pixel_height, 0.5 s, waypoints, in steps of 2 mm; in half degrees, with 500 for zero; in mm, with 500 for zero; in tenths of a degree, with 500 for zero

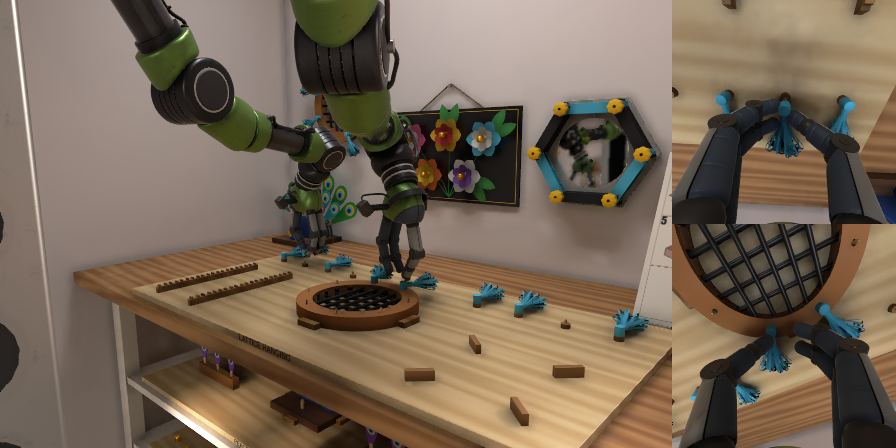R 109 237 925, -4 100 8, -44 -9 89, 21, tips 0 -20 146, 12 19 146, -12 19 147. L -70 256 1195, 2 100 -2, -67 3 74, 6, tips 0 11 145, 12 -12 147, -12 -12 146. Base. Camera 1048, 0 17 99, 100 2 0

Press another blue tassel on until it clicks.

R397269403500500500501t500500500i500500500m500500500 L307246398500500500494t500492497i500509497m500505498 B500500500
